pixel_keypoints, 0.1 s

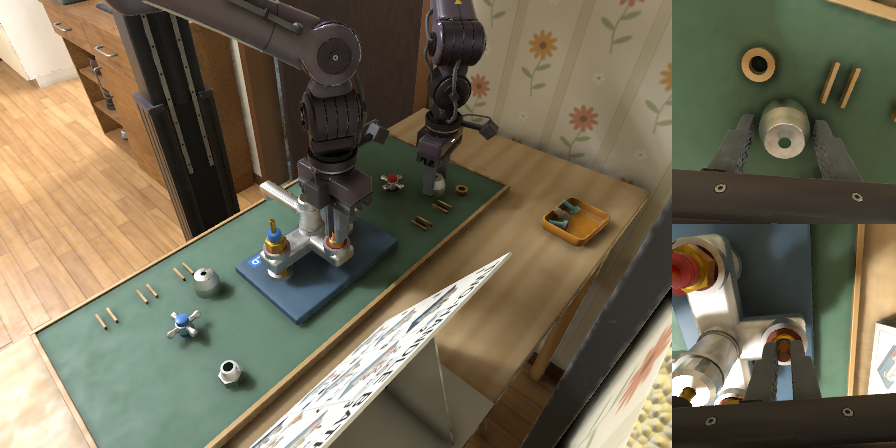R 0 11 697, 3 75 66, 70 45 -55, 11. L 209 -89 911, 3 75 66, -58 55 -60, 52. Base. Camera 580, -4 -75 -66

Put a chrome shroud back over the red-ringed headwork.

R496417501494505497503513505 L604361501594441514600430488 B500500500
